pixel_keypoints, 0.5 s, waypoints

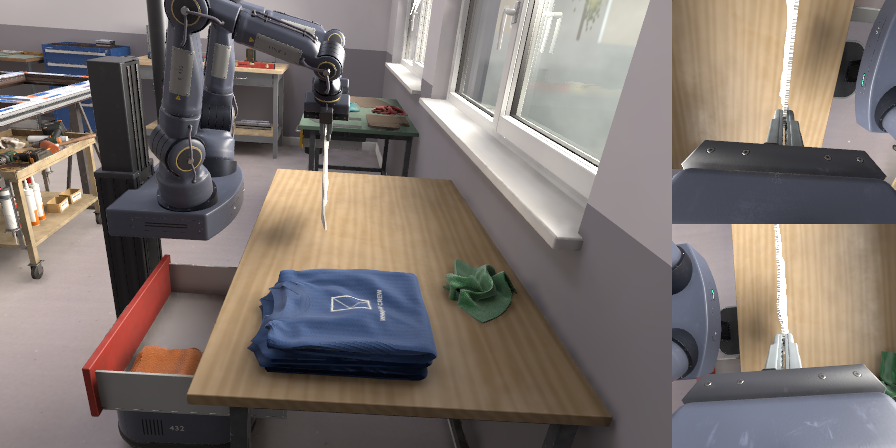R -27 -233 1224, -5 61 79, 100 6 2, 3. L -23 -334 1459, -6 96 28, -100 -6 -2, 3. Base. Camera 1421, 7 -91 -41

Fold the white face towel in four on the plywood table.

R490312500485367500492368500 L494281500489340500493341500 B500500500
